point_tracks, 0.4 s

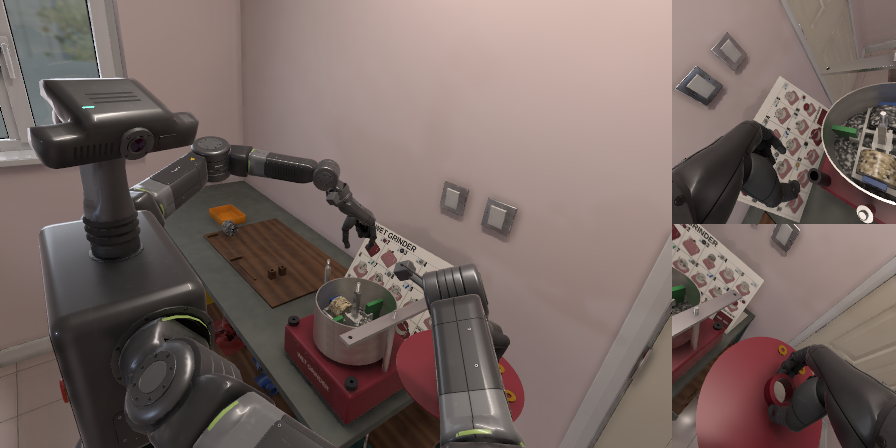R 210 239 637, -8 90 42, 79 -20 58, 41, tips 15 17 124, 24 73 125, 6 74 125, -10 43 56, -22 42 51. L 63 60 1067, -8 90 43, -100 -7 -4, 28, tips 15 -17 124, 15 -76 125, 7 -44 74, -10 -40 66, -21 -39 60. Base. Camera 812, 8 -90 -43
0: (476.0, 306.5, 0.586)
1: (447.7, 371.3, 0.619)
2: (469.3, 356.2, 0.654)
3: (0.015, 0.017, 0.124)
4: (0.024, 0.073, 0.125)
5: (0.006, 0.074, 0.125)
6: (-0.010, 0.043, 0.056)
7: (-0.022, 0.042, 0.051)
10: (362.1, 205.1, 1.015)
11: (348.9, 243.3, 1.066)
12: (365.7, 244.6, 1.068)
13: (0.015, -0.017, 0.124)
14: (0.015, -0.076, 0.125)
15: (0.007, -0.044, 0.074)
16: (-0.010, -0.040, 0.066)
17: (-0.021, -0.039, 0.060)
base: (0.000, 0.000, 0.000)

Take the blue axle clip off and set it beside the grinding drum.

0: (475.9, 306.1, 0.586)
1: (450.4, 369.0, 0.624)
2: (466.7, 357.6, 0.651)
3: (0.017, 0.047, 0.117)
4: (0.022, 0.058, 0.122)
5: (0.006, 0.059, 0.121)
6: (-0.011, 0.043, 0.056)
7: (-0.022, 0.042, 0.050)
10: (360.7, 206.6, 0.985)
11: (346.5, 241.3, 1.054)
12: (360.6, 248.3, 1.032)
16: (-0.010, -0.041, 0.066)
17: (-0.022, -0.039, 0.059)
